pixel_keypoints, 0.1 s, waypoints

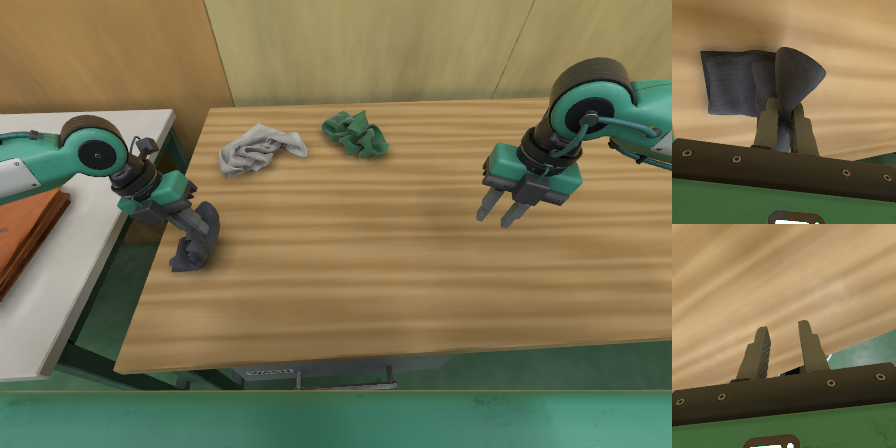R 268 -13 499, -8 61 79, 95 30 -13, 30. L -267 10 569, 34 57 75, 94 -23 -25, 12. Base. Head 0 52. Camera 1337, 0 -61 -79

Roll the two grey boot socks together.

R701404500 L291455518359503500350511504 B500500500 E500500
